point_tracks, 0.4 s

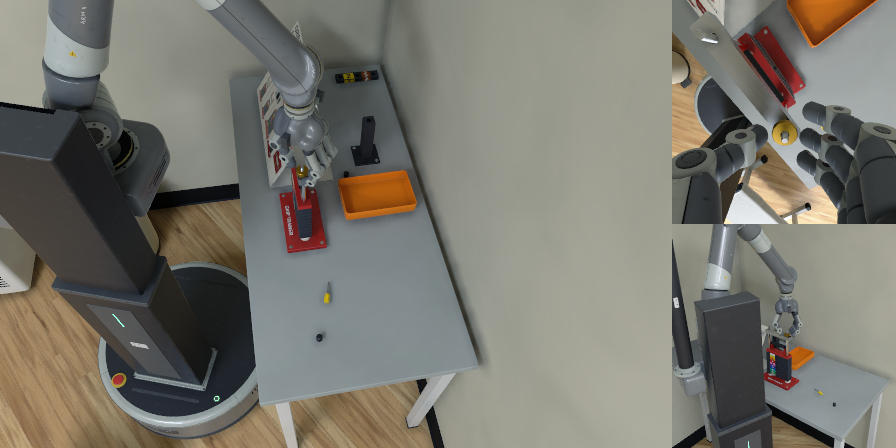R -78 -134 1183, -3 55 84, 88 41 -24, 34, tips 0 -30 176, 30 28 178, 0 27 178, -30 27 178. Base. Camera 1981, 3 -55 -84
0: (299.1, 127.8, 1.082)
1: (290.7, 160.0, 1.189)
2: (311.0, 168.9, 1.176)
3: (0.000, -0.030, 0.176)
4: (0.030, 0.028, 0.178)
5: (0.000, 0.027, 0.178)
6: (-0.030, 0.027, 0.178)
base: (0.000, 0.000, 0.000)

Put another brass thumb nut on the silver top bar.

0: (297.6, 112.3, 1.062)
1: (277.9, 144.1, 1.172)
2: (321.4, 157.8, 1.153)
3: (0.000, -0.060, 0.176)
4: (0.030, 0.058, 0.179)
5: (0.000, 0.058, 0.178)
6: (-0.030, 0.058, 0.178)
